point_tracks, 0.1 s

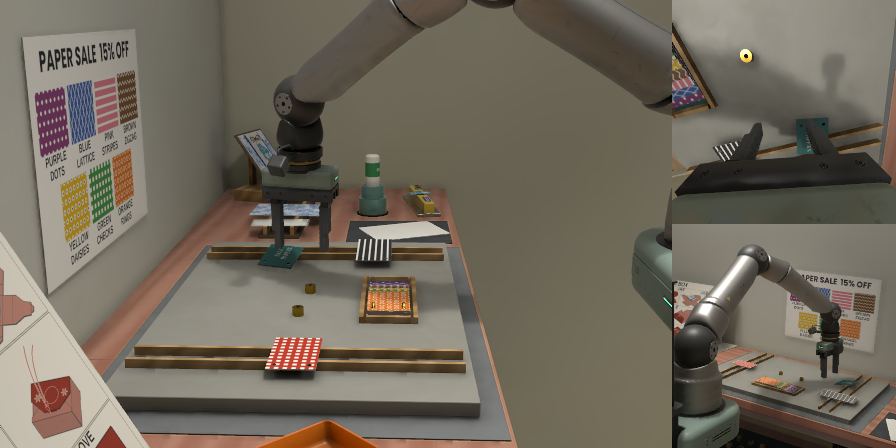R -54 27 1333, 0 95 32, -97 -7 23, 62. Base. Camera 422, -1 -97 -24
0: (299.3, 166.4, 1.295)
1: (325.8, 242.2, 1.324)
2: (275.9, 238.2, 1.342)
base: (0.000, 0.000, 0.000)

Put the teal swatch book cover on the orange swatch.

0: (279.3, 171.4, 1.314)
1: (307.1, 242.8, 1.356)
2: (258.7, 237.9, 1.375)
